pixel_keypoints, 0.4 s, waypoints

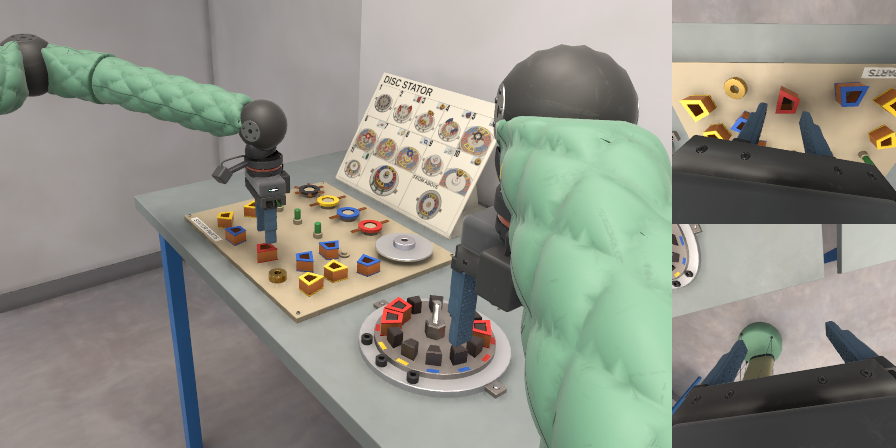R 145 116 481, -2 90 44, 57 37 -74, 110. L -133 13 1141, -1 90 44, -38 -41 83, 46. Camera 1437, 2 -90 -44

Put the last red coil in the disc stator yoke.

R703516502622655501749786502 L428421502424498502434519503
